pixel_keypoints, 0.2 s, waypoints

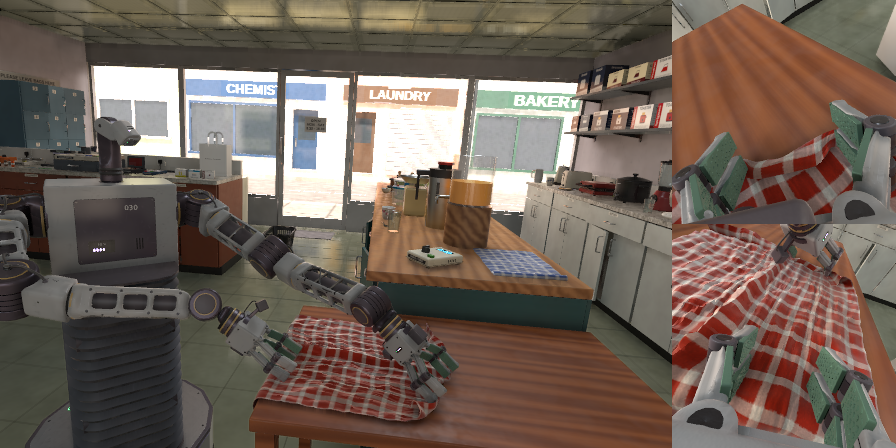R -111 319 943, 82 57 6, -7 21 -98, 66. L 240 352 896, 69 68 -26, -49 17 -86, 100. Camera 1295, 5 -98 -21

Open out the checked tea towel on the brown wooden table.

R399659509443688506437716514 L567674499600755503613716497
